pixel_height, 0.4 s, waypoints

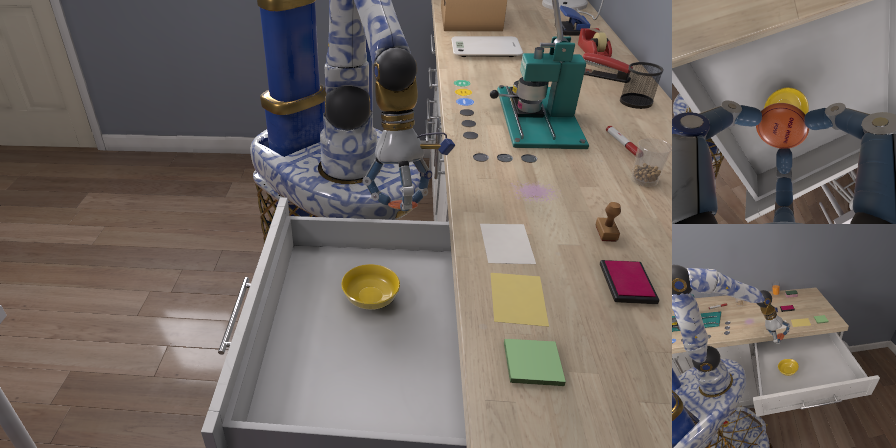R 103 624 898, 5 96 -29, -81 -13 -57, 47, tips 0 -33 136, 27 16 133, -26 15 132. Camera 837, -2 59 80, 100 4 0

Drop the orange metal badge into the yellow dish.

R368238153497512499486t500516492i483490490m518491490
